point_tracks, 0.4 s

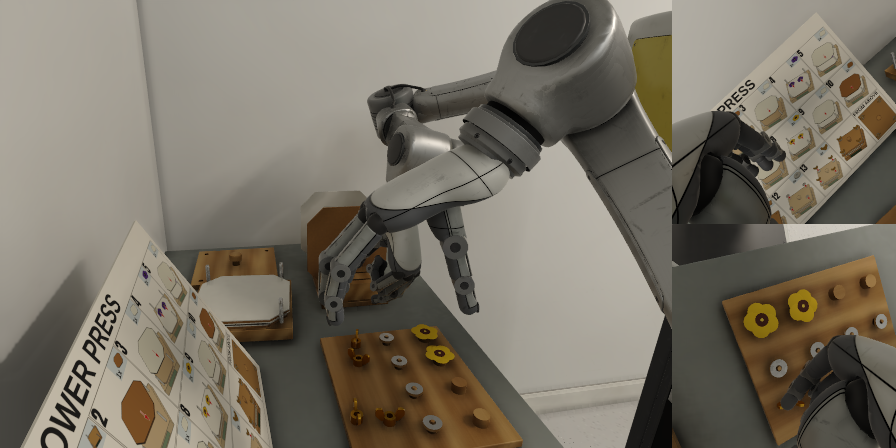R 57 95 745, -58 54 61, 40 84 -36, 33, tips 13 17 134, 16 85 136, 7 47 80, -11 43 71. L 61 68 401, -1 94 33, 100 0 5, 104, tips 9 10 133, 25 -112 135, 6 -113 135, -11 -113 131. Base. Camera 454, 2 -94 -33
0: (416.8, 242.6, 0.671)
1: (361.7, 264.6, 0.754)
2: (375.0, 292.0, 0.735)
3: (0.013, 0.017, 0.134)
4: (0.016, 0.085, 0.136)
5: (0.007, 0.047, 0.080)
6: (-0.011, 0.043, 0.071)
10: (409.4, 169.4, 0.361)
11: (466.2, 295.9, 0.404)
12: (333.9, 297.6, 0.398)
13: (0.009, 0.010, 0.133)
14: (0.025, -0.112, 0.135)
15: (0.006, -0.113, 0.135)
16: (-0.011, -0.113, 0.131)
base: (0.000, 0.000, 0.000)

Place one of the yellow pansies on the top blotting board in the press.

0: (434.1, 242.2, 0.649)
1: (389.4, 282.5, 0.731)
2: (407.4, 307.1, 0.700)
5: (0.007, 0.046, 0.080)
6: (-0.011, 0.043, 0.070)
10: (409.4, 169.5, 0.361)
11: (466.1, 296.0, 0.404)
12: (333.9, 297.6, 0.398)
